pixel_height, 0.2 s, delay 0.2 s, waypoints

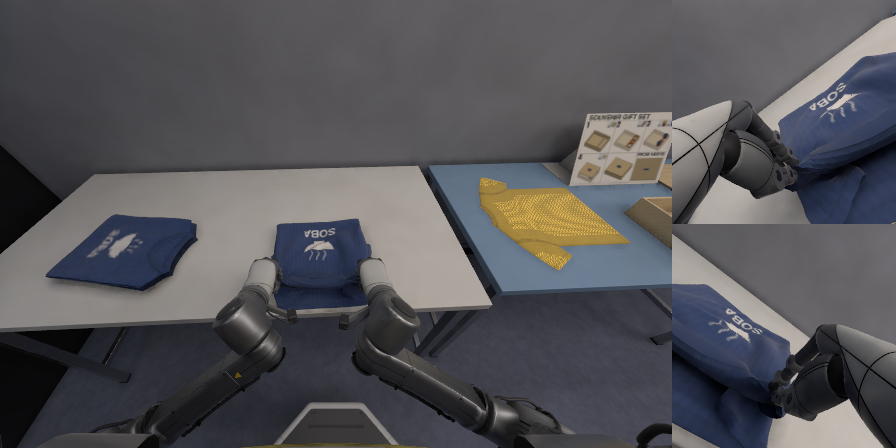R 74 575 337, -3 93 37, -6 -37 93, 0, tips 18 45 133, 26 56 136, 3 48 134, -12 50 131. L -166 577 339, -2 93 36, 6 36 -93, 0, tips 17 -41 134, 26 -55 136, 7 -54 137, -11 -51 131. Base. Head 0 46. Camera 647, 0 72 69, 100 0 0

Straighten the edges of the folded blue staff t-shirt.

R361264100500500499500t504535481i492474487m502494496r500502501 L275265096501500500500t505461479i493524488m498513492r500499500 B499500500 E504500
